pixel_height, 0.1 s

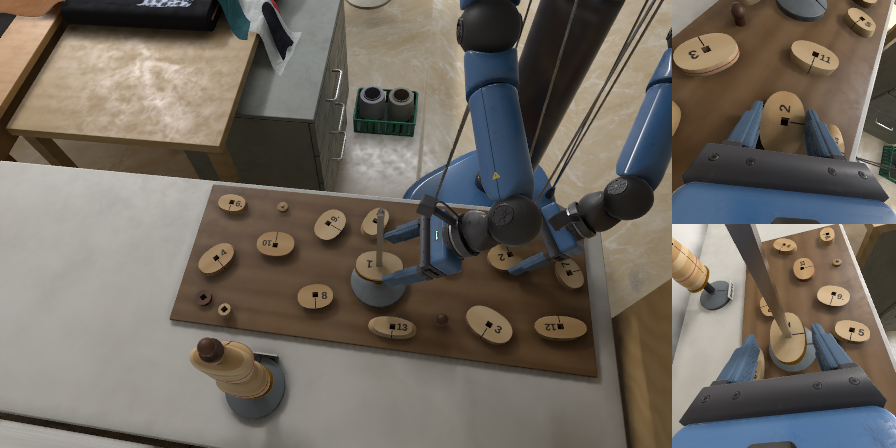R 51 760 343, -75 65 5, 10 3 99, 73. L 288 864 391, -72 68 -13, -19 0 98, 57. Base. Camera 891, -6 88 48, 100 6 0

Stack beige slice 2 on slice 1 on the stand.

R396246153490485514500 L510253028500500500490 B500500500
